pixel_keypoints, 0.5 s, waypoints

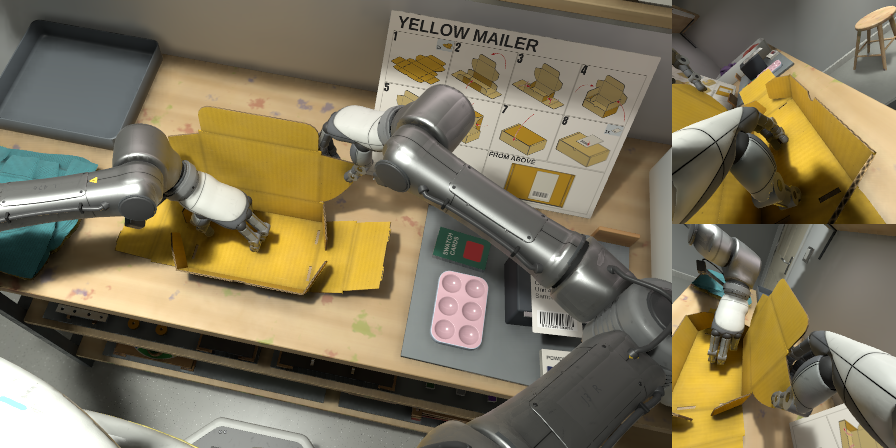R 8 -89 950, -14 48 87, -74 -64 23, 21, tips 16 33 135, 25 71 136, 6 68 135, -11 44 69. L -182 23 1043, -1 43 90, -98 -17 7, 66, tips 12 -9 133, 26 -92 135, 7 -89 135, -11 -44 70. Base. Camera 969, 2 -44 -90

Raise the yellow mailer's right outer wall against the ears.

R528326435526419442501377450t499490500i500509500m500510500r500500502 L385477511374517510417529511t500497501i500501500m500499500r500500499 B500501500
